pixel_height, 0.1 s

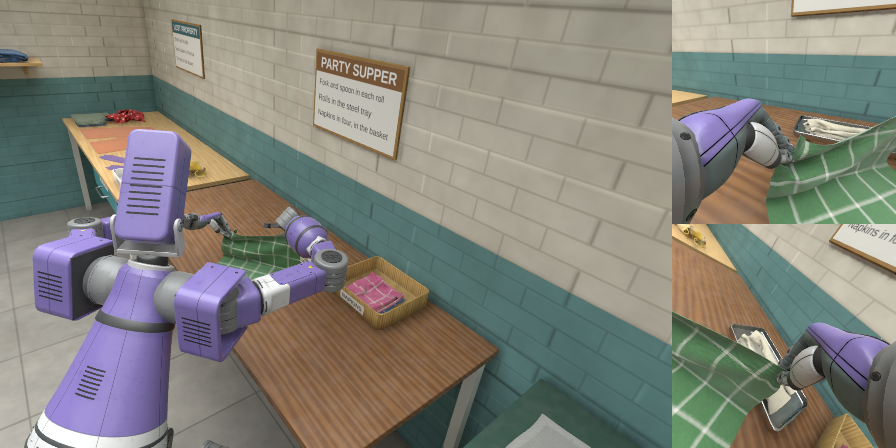R -91 783 1348, 8 96 27, 15 -28 95, 0, tips 13 42 124, 22 51 126, 4 49 125, -13 47 121. L -366 822 1430, 69 73 3, -26 29 -92, 0, tips 14 -38 125, 22 -47 125, 3 -48 126, -12 -47 121. Base. Camera 937, 3 46 89, 100 -7 0

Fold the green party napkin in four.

R298234161497500501500t504521491i497484493m501494497r500500500 L230229121495500500500t502488496i499506497m501504498r500500500 B500500500
